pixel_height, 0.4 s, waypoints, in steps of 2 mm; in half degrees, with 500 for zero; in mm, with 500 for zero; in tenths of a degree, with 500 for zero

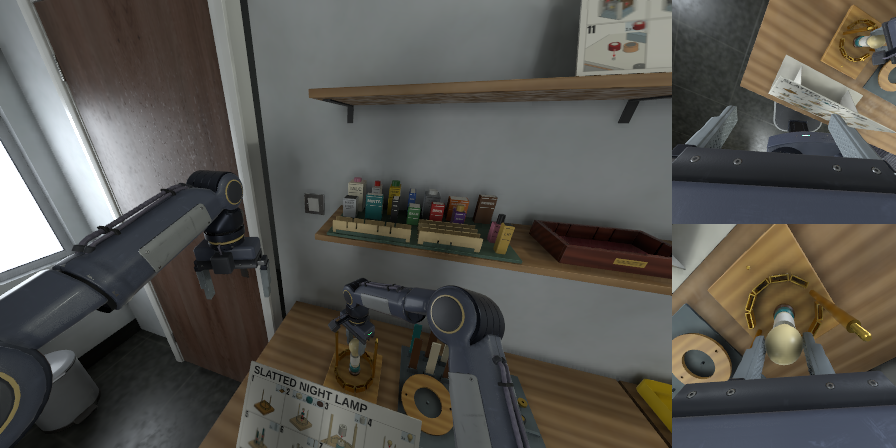R 65 673 511, 0 100 0, -64 0 77, 44. L -210 332 381, 0 100 0, 100 0 5, 110. Base. Camera 1592, 0 41 91, 100 0 0

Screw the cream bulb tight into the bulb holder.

R354344460500604499494 L238290630500500500500 B500500500
